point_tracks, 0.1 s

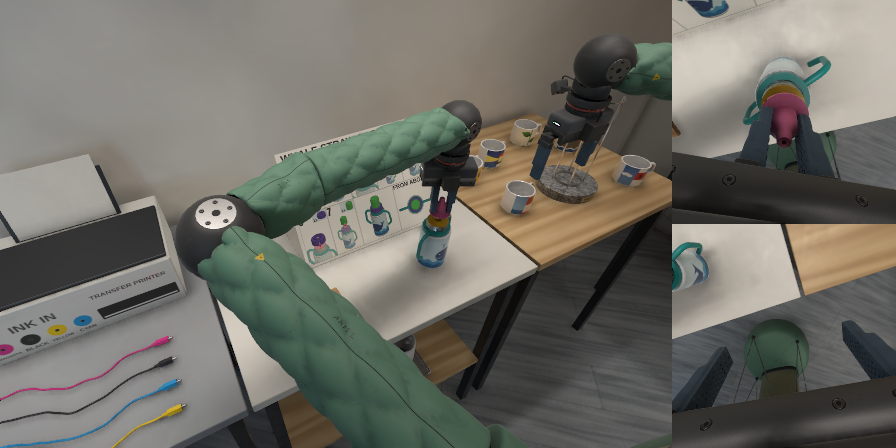R 461 -120 783, 3 74 67, 93 -27 25, 110. L 243 -41 879, 3 74 67, 100 0 -5, 24. Base. Camera 744, -3 -74 -67
0: (582.1, 109.9, 0.703)
1: (533.4, 172.1, 0.766)
2: (582.7, 157.8, 0.799)
10: (448.9, 161.2, 0.799)
11: (449.5, 205.4, 0.878)
12: (430.5, 205.4, 0.880)
base: (0.000, 0.000, 0.000)

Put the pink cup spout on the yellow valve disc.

0: (581.6, 109.9, 0.704)
1: (533.1, 172.1, 0.767)
2: (582.3, 157.8, 0.800)
10: (446.9, 169.0, 0.812)
11: (447.3, 211.9, 0.891)
12: (429.7, 211.9, 0.893)
